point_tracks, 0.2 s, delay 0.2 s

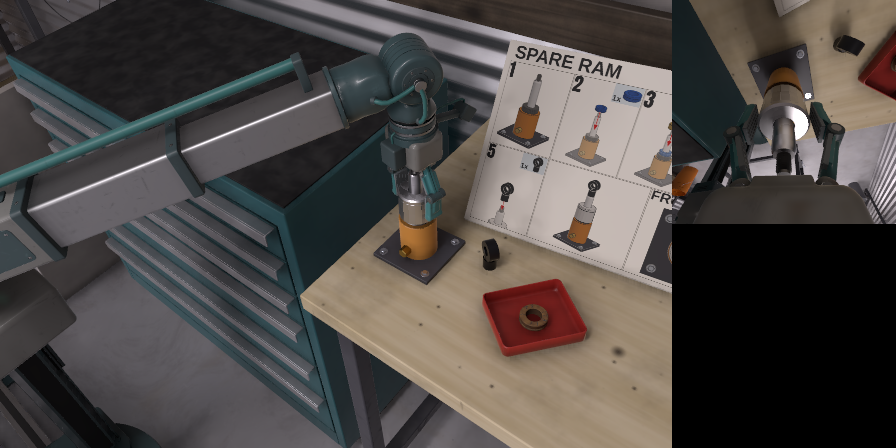R 124 -39 942, 13 70 70, 56 53 -64, 66. Base. Camera 1646, -13 -70 -70
0: (412.3, 135.2, 0.858)
1: (398.2, 184.1, 0.969)
2: (434.0, 212.3, 0.914)
base: (0.000, 0.000, 0.000)

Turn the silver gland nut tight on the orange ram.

0: (412.3, 135.0, 0.858)
1: (390.0, 191.6, 0.959)
2: (442.3, 203.9, 0.924)
